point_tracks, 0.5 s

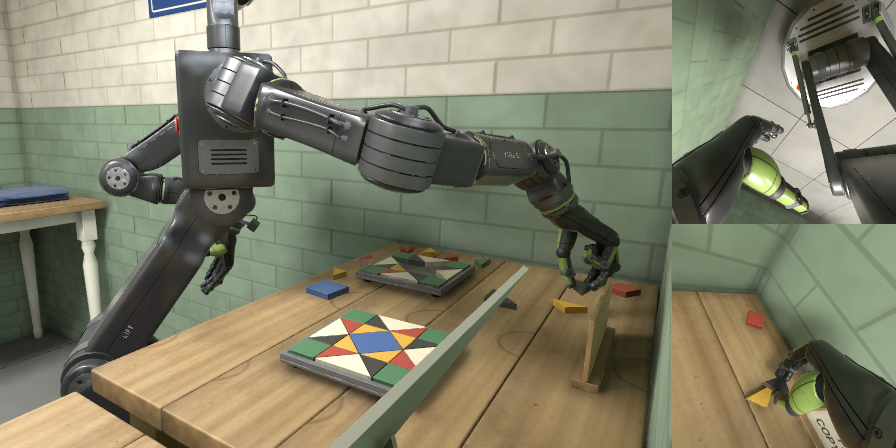R 416 96 806, 0 98 21, 100 1 -5, 17, tips 16 30 124, 24 61 125, 7 63 126, -10 41 57, -21 41 52. L -355 128 1219, -78 54 -33, -28 -76 -58, 96, tips 15 12 123, 21 -106 124, 4 -106 125, -13 -107 122, -28 -104 102. Base. Camera 1135, 0 -98 -21
0: (589.1, 209.7, 0.781)
1: (570.0, 279.4, 0.807)
2: (592.7, 279.8, 0.805)
3: (0.016, 0.030, 0.124)
4: (0.024, 0.061, 0.125)
5: (0.007, 0.063, 0.126)
6: (-0.010, 0.041, 0.057)
7: (-0.021, 0.041, 0.052)
10: (235.9, 247.2, 1.258)
11: (185.6, 256.8, 1.185)
12: (206.2, 288.7, 1.252)
13: (0.015, 0.012, 0.123)
14: (0.021, -0.106, 0.124)
15: (0.004, -0.106, 0.125)
16: (-0.013, -0.107, 0.122)
17: (-0.028, -0.104, 0.102)
base: (0.000, 0.000, 0.000)

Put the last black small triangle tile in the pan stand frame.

0: (534.6, 203.9, 0.837)
1: (524.7, 270.3, 0.856)
2: (532.6, 268.4, 0.868)
3: (0.017, 0.042, 0.121)
4: (0.023, 0.057, 0.125)
5: (0.006, 0.056, 0.123)
6: (-0.011, 0.044, 0.055)
7: (-0.021, 0.041, 0.051)
10: (235.8, 247.2, 1.258)
11: (185.6, 256.8, 1.185)
12: (206.2, 288.7, 1.252)
